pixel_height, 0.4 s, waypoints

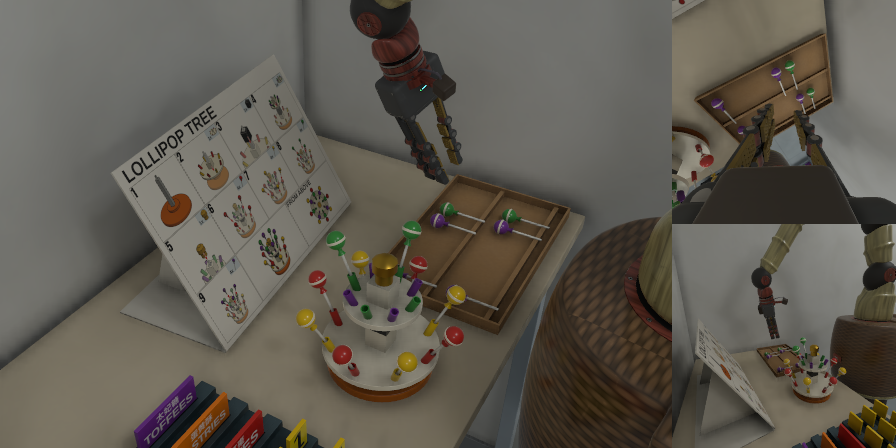R 169 617 1009, 39 92 8, 72 -36 60, 32. Base. Camera 788, 0 59 81, 100 0 0

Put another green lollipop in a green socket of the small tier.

R447175094450477487500
